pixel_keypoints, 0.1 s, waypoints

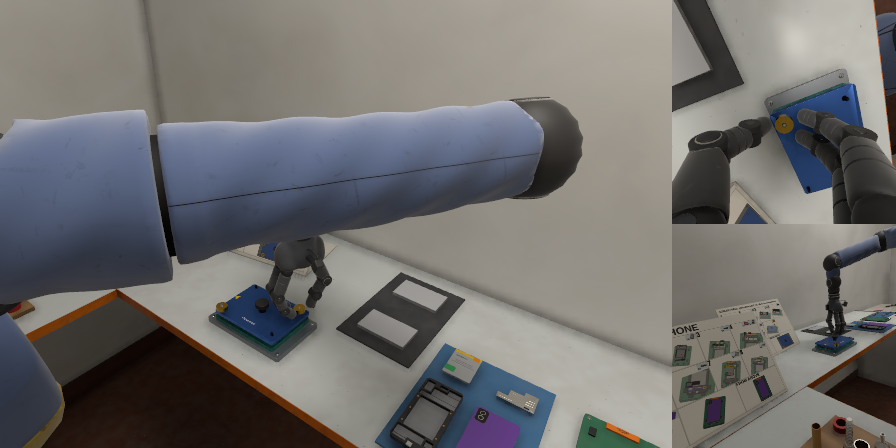R -81 177 997, -4 88 47, -87 20 -45, 32, tips 0 -28 177, 15 27 178, -15 27 178. Base. Camera 695, 4 -88 -47

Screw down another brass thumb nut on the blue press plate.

R463549500467605513459628487t500500500i500500500m500500500 B500500500
